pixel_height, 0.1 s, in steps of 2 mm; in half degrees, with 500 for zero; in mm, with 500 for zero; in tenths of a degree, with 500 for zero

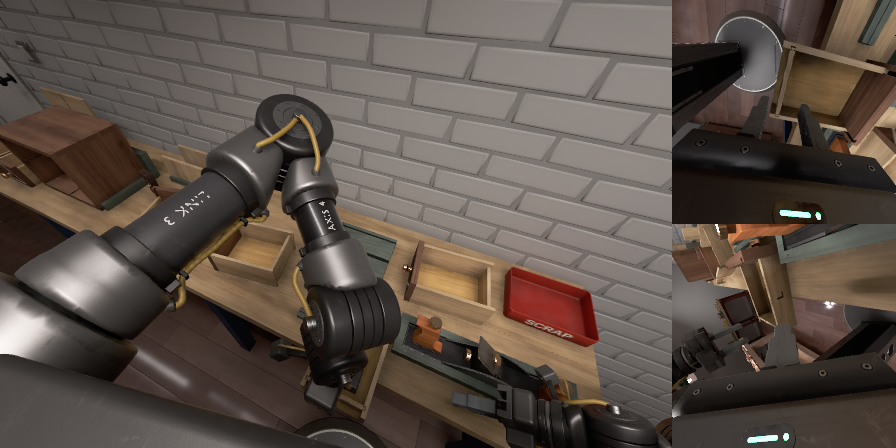R 229 587 91, -75 57 33, 53 82 -22, 0. L -4 565 115, 0 100 0, 42 0 91, 40. Base. Camera 1576, 0 74 67, 100 0 0

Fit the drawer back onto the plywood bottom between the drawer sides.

R459399494 L333376526500500500500 B500500500
